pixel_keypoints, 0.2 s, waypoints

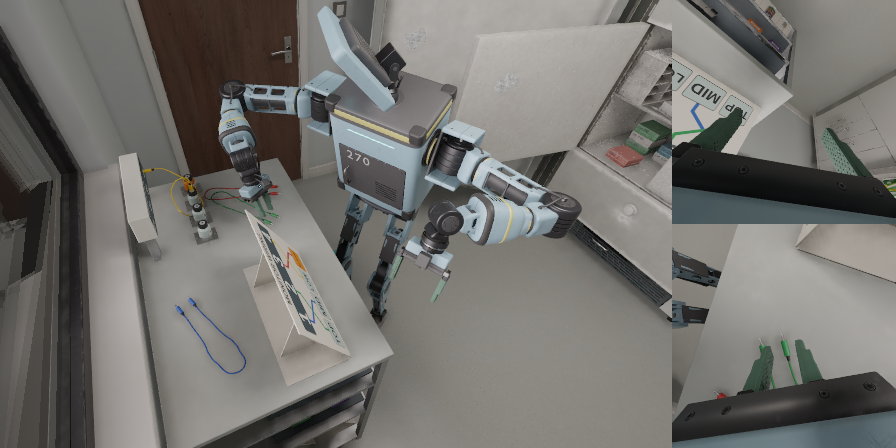R -251 -49 1353, 25 78 57, -51 61 -61, 32. L 208 164 1003, -29 86 42, 82 44 -36, 110. Base. Camera 1031, 5 -69 -73

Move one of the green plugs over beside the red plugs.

R417439507434475507425487507 L594534500
